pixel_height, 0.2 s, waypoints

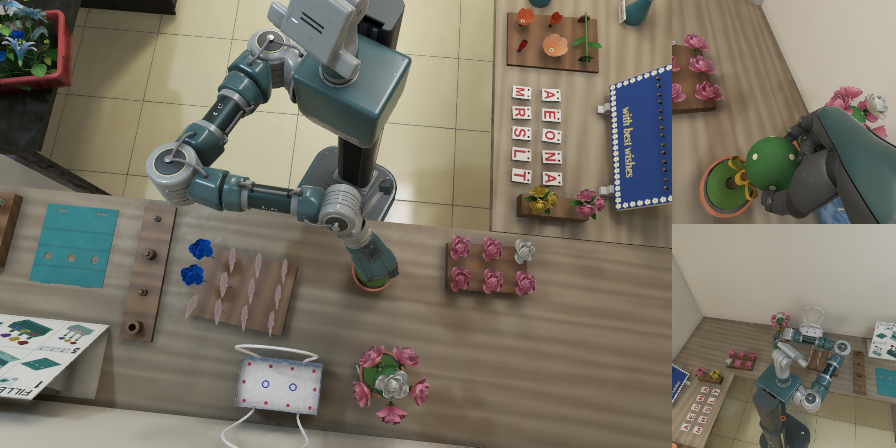R 91 972 138, 3 100 0, 65 -2 -76, 38, tips 15 10 124, 15 84 125, 6 43 72, -10 40 65, -21 39 59. Base. Camera 1238, 0 97 22, 100 0 0

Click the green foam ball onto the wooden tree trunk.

R376261253500500500498t500501500i500499500m500500500r500500500l500500500 B500500500
